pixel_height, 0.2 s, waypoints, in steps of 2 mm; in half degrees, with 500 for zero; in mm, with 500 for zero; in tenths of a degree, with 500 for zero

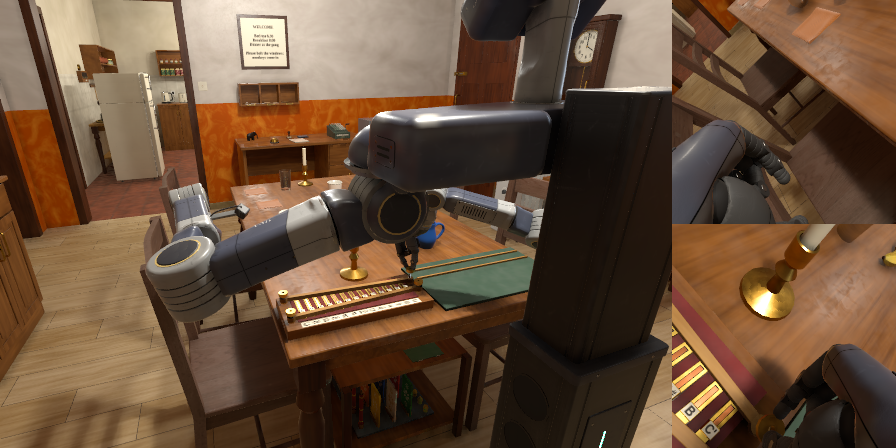R 210 528 1013, 13 97 -22, -54 25 80, 5, tips 15 31 124, 16 58 125, 7 45 63, -10 43 56, -22 42 51. L -309 443 858, 1 100 0, 19 0 -98, 18, tips 15 -24 124, 15 -70 125, 6 -43 74, -10 -40 66, -21 -39 60. Base. Camera 1375, -1 36 93, 100 1 0

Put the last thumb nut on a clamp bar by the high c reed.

R407264423492500495495t502514496i501491497r500500500l500500500 L215265466t500500500i500500500m500500500r500500500l500500500 B500500500
